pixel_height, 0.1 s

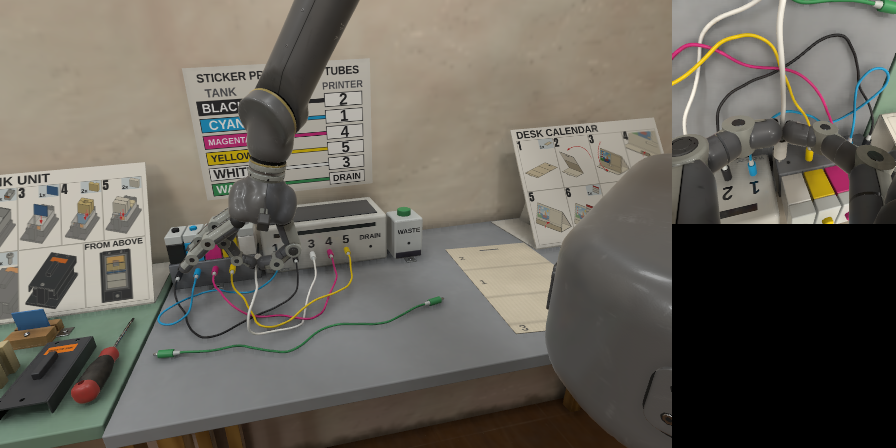R -166 307 599, -25 97 8, -96 -24 -14, 0, tips 0 -14 158, 30 116 164, 0 8 160, -30 117 163. Base. Camera 405, -2 36 93, 100 6 0

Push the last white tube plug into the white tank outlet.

R249269070502494504500t500503499i500500500m500495498r500500500 B500500500
